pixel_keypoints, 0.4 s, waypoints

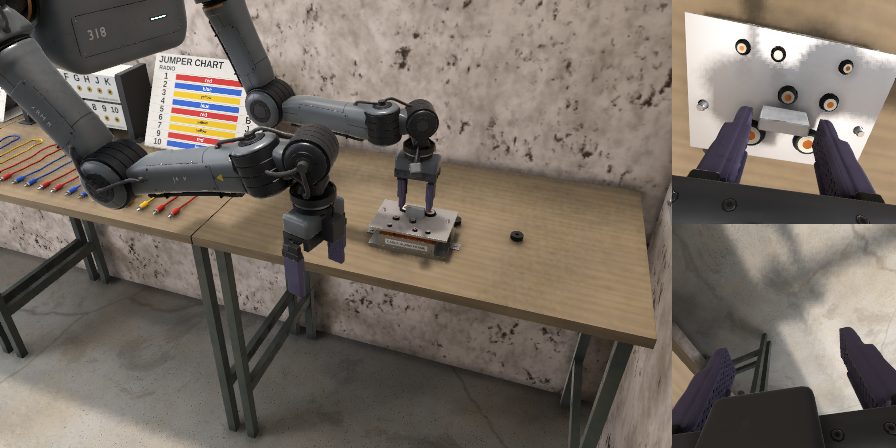R -30 75 905, 3 84 55, -59 46 -67, 94. L 186 -49 1308, 3 84 54, -93 -18 33, 54. Base. Camera 775, -3 -84 -55

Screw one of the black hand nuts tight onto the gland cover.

R477473500 L581394498563460498593468498 B500500500
